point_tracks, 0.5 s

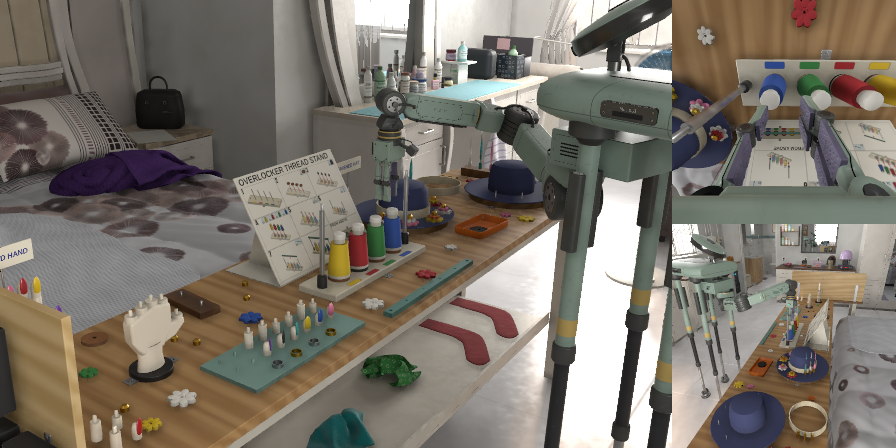R 143 -88 2090, 0 95 32, -59 26 -77, 40. Base. Camera 786, 0 -95 -32
0: (388.3, 147.8, 2.051)
1: (393.1, 188.2, 2.113)
2: (381.3, 193.3, 2.067)
base: (0.000, 0.000, 0.000)

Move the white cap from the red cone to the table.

0: (365.2, 152.3, 1.963)
1: (370.9, 194.3, 2.025)
2: (358.1, 199.8, 1.979)
